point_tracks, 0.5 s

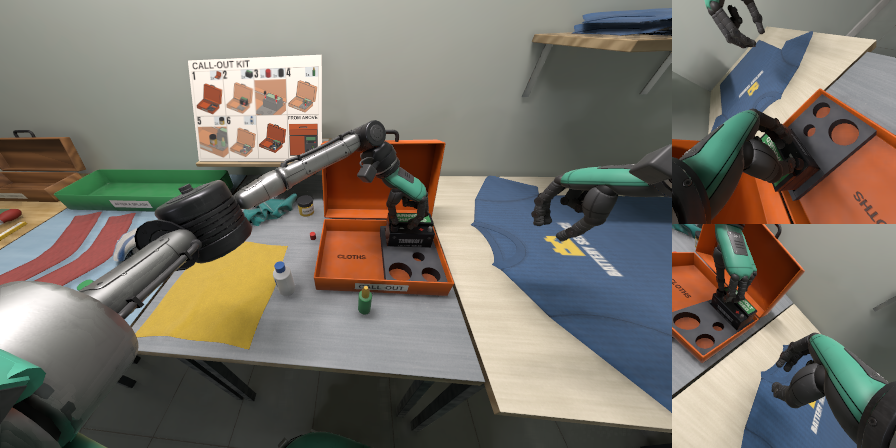R 381 4 391, 4 75 66, -15 -65 74, 24, tips 15 28 124, 23 66 125, 7 67 125, -10 40 66, -21 39 60. L 166 -7 553, 4 74 67, -96 -15 22, 21, tips 14 -29 124, 24 -65 125, 6 -66 126, -10 -40 66, -22 -39 60. Base. Head 16 33. Camera 1278, -4 -75 -66
0: (605.3, 161.2, 0.312)
1: (564.6, 233.7, 0.375)
2: (542.7, 217.1, 0.408)
3: (0.015, 0.028, 0.124)
4: (0.023, 0.066, 0.125)
5: (0.007, 0.067, 0.125)
6: (-0.010, 0.040, 0.066)
7: (-0.021, 0.039, 0.060)
10: (411.6, 177.3, 0.473)
11: (393.8, 218.9, 0.558)
12: (410.9, 221.3, 0.549)
13: (0.014, -0.029, 0.124)
14: (0.024, -0.065, 0.125)
15: (0.006, -0.066, 0.126)
16: (-0.010, -0.040, 0.066)
17: (-0.022, -0.039, 0.060)
base: (0.000, 0.000, 0.000)
head: (0.286, 0.579)

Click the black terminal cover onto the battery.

0: (604.3, 160.7, 0.314)
1: (564.2, 233.1, 0.377)
2: (542.1, 216.4, 0.410)
4: (0.023, 0.067, 0.125)
10: (401.7, 176.2, 0.480)
11: (386.1, 217.8, 0.564)
12: (403.2, 220.1, 0.554)
13: (0.015, -0.029, 0.125)
15: (0.006, -0.065, 0.126)
16: (-0.010, -0.041, 0.066)
17: (-0.021, -0.039, 0.060)
